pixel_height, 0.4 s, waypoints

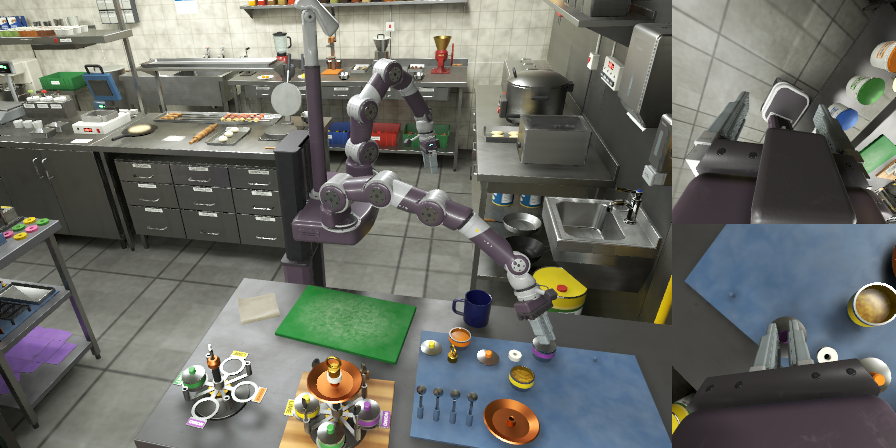R 541 960 992, 34 82 -47, -82 1 -58, 16. L 364 807 1865, 15 98 -15, 10 -16 -98, 94. Base. Camera 1041, -2 50 87, 100 5 0

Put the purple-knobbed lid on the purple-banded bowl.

R545338076500500500540 L430166233500500500500 B500500500
